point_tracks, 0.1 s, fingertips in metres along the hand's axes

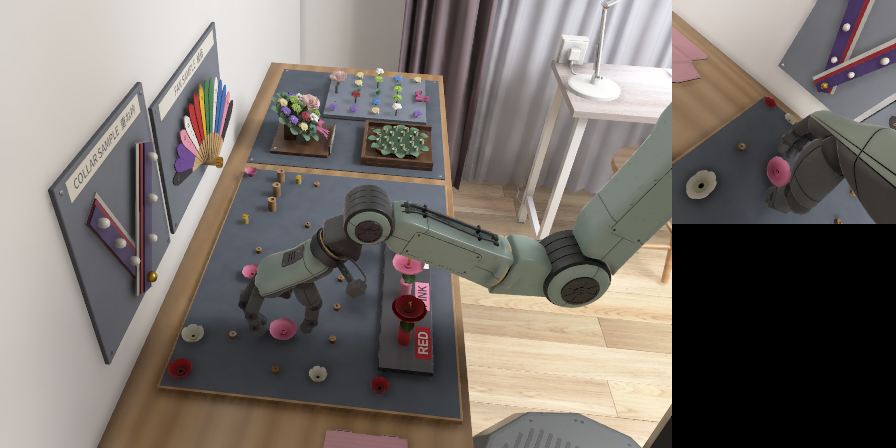R -89 168 1003, -6 77 63, -100 -7 0, 57, tips 19 18 149, 30 94 150, 8 94 150, -13 49 79. Base. Camera 809, 4 -78 -63
0: (282.0, 271.3, 0.927)
1: (304.7, 324.3, 1.003)
2: (259.3, 321.1, 1.003)
3 thumb: (0.019, 0.018, 0.149)
4 index: (0.030, 0.094, 0.150)
5 middle: (0.008, 0.094, 0.150)
6 ring: (-0.013, 0.049, 0.079)
base: (0.000, 0.000, 0.000)

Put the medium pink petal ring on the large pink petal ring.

0: (282.1, 273.6, 0.930)
1: (304.3, 326.4, 1.006)
2: (259.4, 323.2, 1.006)
5 middle: (0.008, 0.093, 0.149)
